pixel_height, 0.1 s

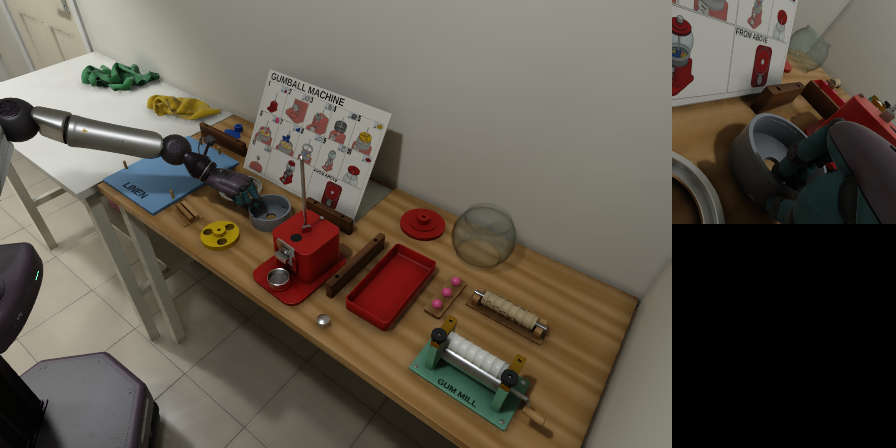R -227 793 949, 30 95 -7, 92 -31 -24, 1, tips 15 38 124, 24 54 126, 6 55 125, -10 40 63, -21 39 57. Base. Camera 823, 0 67 74, 100 0 0

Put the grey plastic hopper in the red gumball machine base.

R250205031500500500499t502514495i498493497m500493497r500500497l501500498 B500500500
